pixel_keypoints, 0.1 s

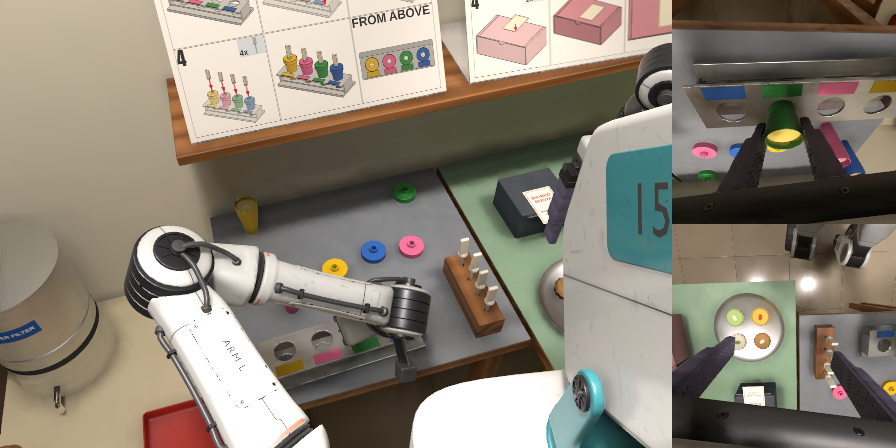R 385 6 832, 5 66 75, -100 10 -2, 128. L 38 161 986, -20 19 96, -90 35 -25, 44. Base. Camera 932, -5 -66 -75

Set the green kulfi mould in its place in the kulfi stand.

R787416500 L539634501500650499541625503 B500500500
